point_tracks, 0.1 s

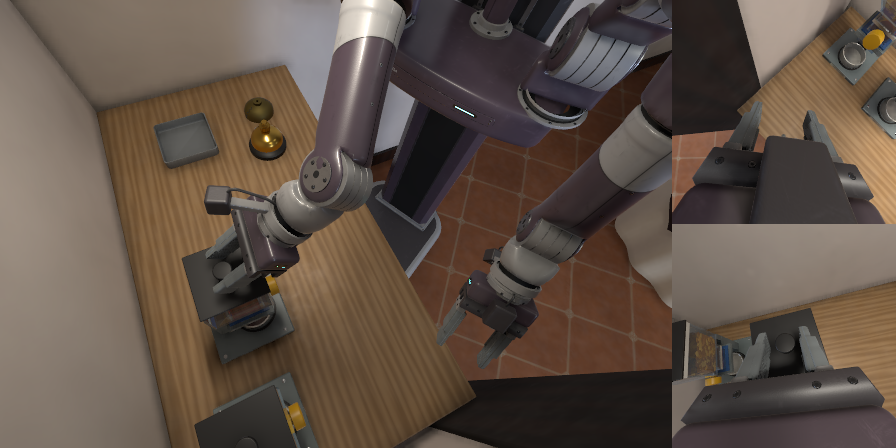R -161 64 472, -72 50 48, -35 -86 38, 42. L 207 199 542, -36 83 42, -87 -46 16, 60. Base. Camera 757, 7 -45 -89
0: (275.5, 226.0, 0.414)
1: (226.5, 288.9, 0.460)
2: (217.0, 248.9, 0.483)
10: (504.4, 290.0, 0.491)
11: (439.3, 332.6, 0.548)
12: (485.6, 358.1, 0.535)
base: (0.000, 0.000, 0.000)

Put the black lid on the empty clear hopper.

0: (285.2, 213.2, 0.394)
1: (236.6, 294.3, 0.432)
2: (219.7, 226.5, 0.471)
10: (504.4, 290.1, 0.491)
11: (439.3, 332.7, 0.548)
12: (485.5, 358.2, 0.535)
